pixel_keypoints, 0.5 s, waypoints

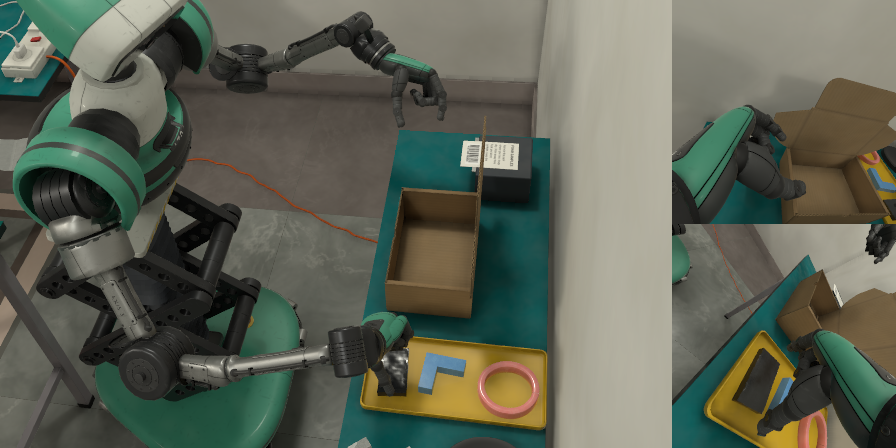R 95 229 1361, 41 62 67, 11 -76 64, 72, tips 15 -12 123, 15 106 124, 6 44 74, -10 40 66, -21 39 60. L 165 -203 1509, 15 98 -9, -99 15 6, 42, tips 15 -4 125, 15 -79 126, 6 -44 75, -10 -40 66, -22 -39 60. Base. Camera 1236, -9 -66 -75

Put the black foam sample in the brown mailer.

R527642500552732501556666499t500500500i500500500m500500500r500500500l500500500 L587228514581319510604315511t500488499i501507499m500500499r500500499l500500499 B500500500
